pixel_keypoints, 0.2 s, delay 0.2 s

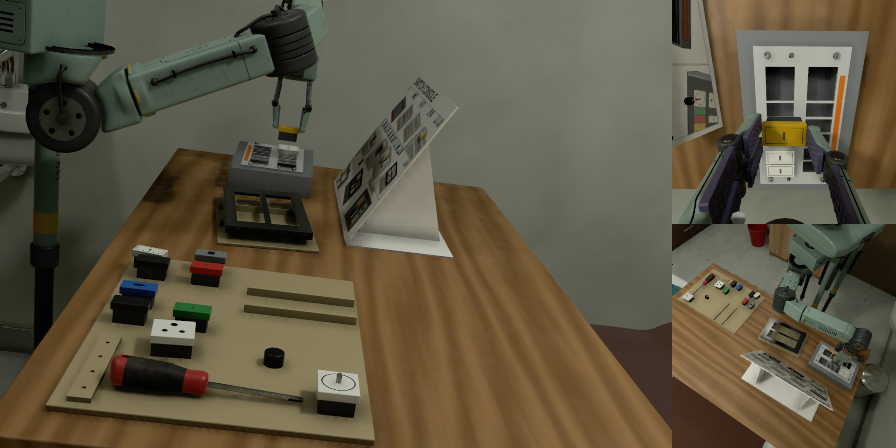R -98 -218 1750, -15 95 28, -99 -13 -7, 44. Base. Camera 454, 14 -95 -29

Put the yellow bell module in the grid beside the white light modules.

R462275528467359528442354528 B500500500
